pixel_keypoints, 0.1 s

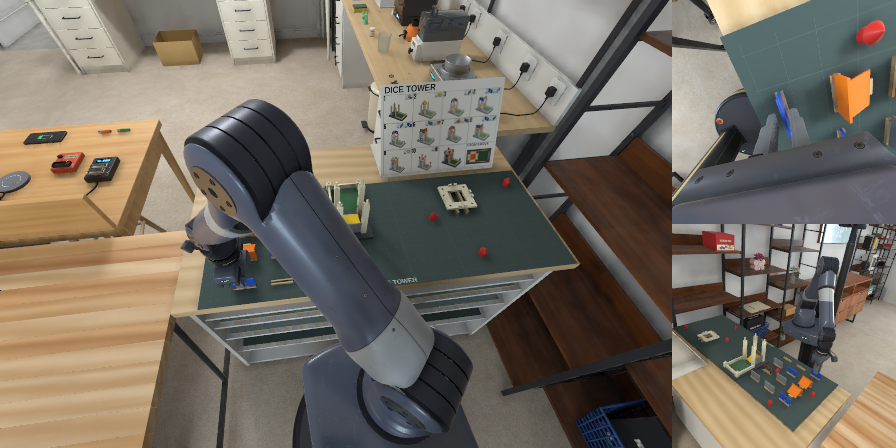R -247 143 756, 1 60 80, -12 -80 59, 18. Base. Camera 747, 0 -60 -80

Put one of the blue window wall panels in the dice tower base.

R390546500404586507405575493 B500500500
